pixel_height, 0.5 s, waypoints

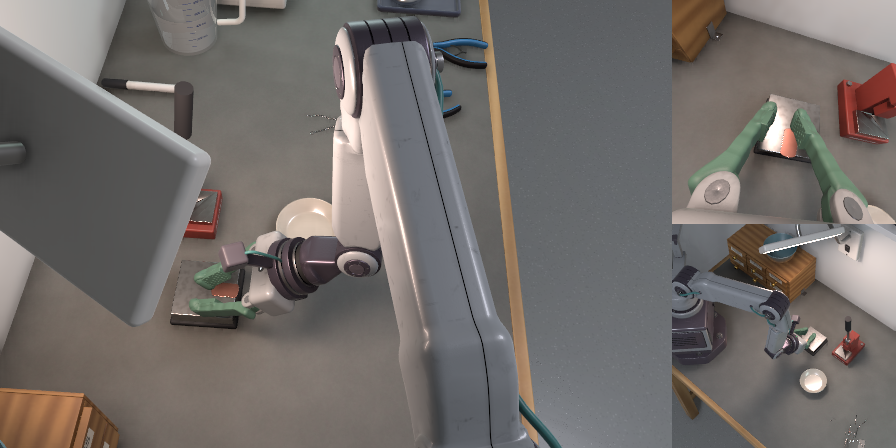R -123 695 331, -81 59 3, 5 2 100, 20. Camera 740, 4 85 53, 100 -5 0

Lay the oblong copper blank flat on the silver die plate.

R215293044499500493500
